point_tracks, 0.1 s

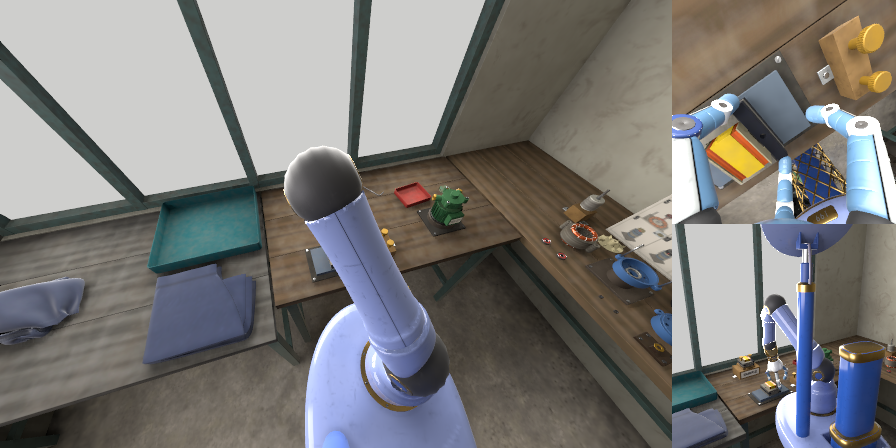R 67 76 813, 23 55 80, 68 50 -54, 89, tips 0 -63 146, 31 18 145, -50 31 146. Base. Camera 755, 0 -61 -79
0: (347.4, 226.2, 0.716)
1: (343.1, 236.1, 0.842)
2: (365.3, 252.8, 0.783)
3: (0.000, -0.063, 0.146)
4: (0.031, 0.018, 0.145)
5: (-0.050, 0.031, 0.146)
base: (0.000, 0.000, 0.000)

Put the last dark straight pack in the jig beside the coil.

0: (347.2, 226.7, 0.718)
1: (344.2, 237.4, 0.840)
2: (363.3, 251.9, 0.789)
3: (0.001, -0.050, 0.146)
5: (-0.039, 0.014, 0.146)
